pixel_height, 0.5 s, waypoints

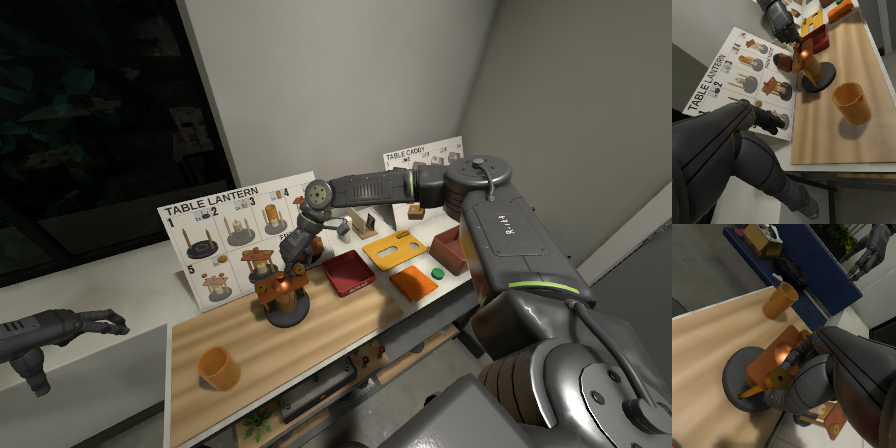R -91 453 361, 2 100 1, -77 2 -64, 15, tips 14 21 105, 12 60 105, 6 38 53, -8 36 47, -19 35 43. L -392 384 137, 0 100 0, -49 0 -87, 81, tips 13 11 103, 20 -89 104, 5 -90 105, -9 -34 55, -18 -33 50. Base. Camera 590, 0 64 77, 100 0 0

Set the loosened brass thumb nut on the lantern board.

R299269138500612502503t499496500i500500500m500498506r500498505l501498502 L084355206500500500500t500500500m500500500r500500500l500500500 B500500500
